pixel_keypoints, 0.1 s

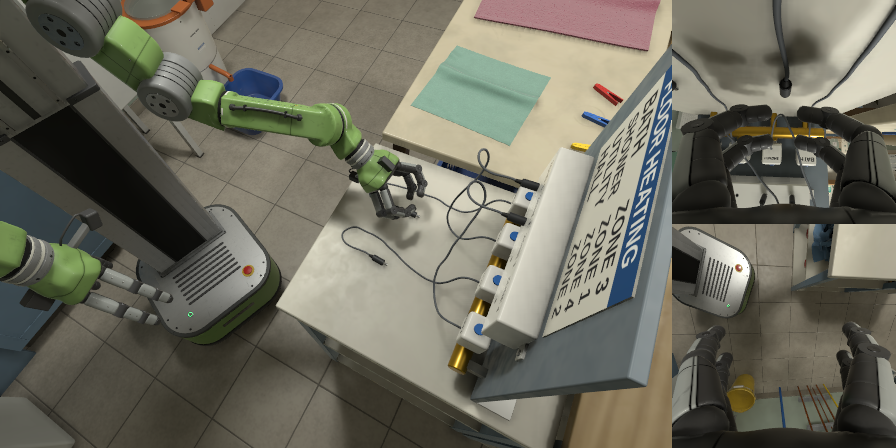R -339 108 595, 27 39 88, 87 29 -39, 126, tips 18 -74 147, 18 74 147, -18 74 147, -18 -74 147. L 168 -41 793, 74 61 29, 51 -78 35, 24, tips 18 20 130, 18 -20 131, -18 -19 131, -18 20 131. Camera 748, -10 -45 -89

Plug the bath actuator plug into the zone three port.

R223568500 L537424525580465522571488522t501501500i500500500m500500499r500500500
